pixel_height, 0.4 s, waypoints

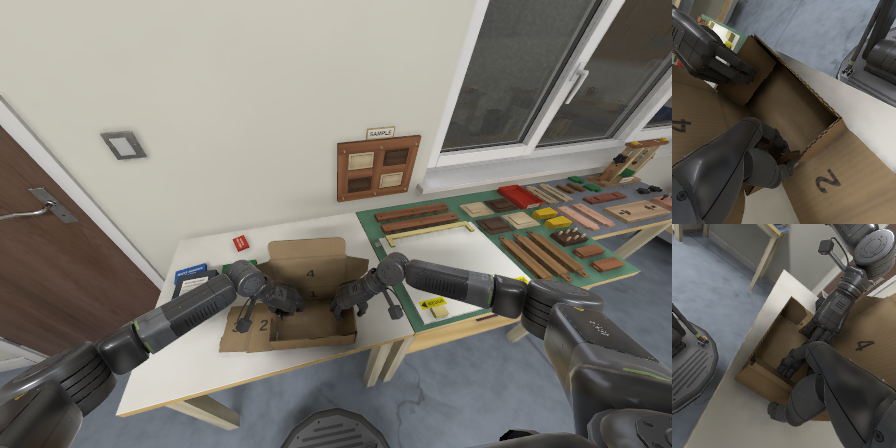R 39 653 317, -2 100 0, -100 -2 -9, 43, tips 15 15 125, 24 72 125, 6 73 126, -10 40 66, -21 39 59. L -175 674 337, -29 94 16, -96 -28 -6, 23, tips 18 -42 122, 21 -56 121, 5 -103 127, -12 -106 122, -27 -103 103. Base. Camera 707, 0 67 74, 100 0 0

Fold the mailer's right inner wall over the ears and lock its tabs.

R349313054501500490474t501510498i499497499m500494498r500501498l500500498 L278314020497502505486t494480490i499511495m505503502r500500500l500499500 B500500500
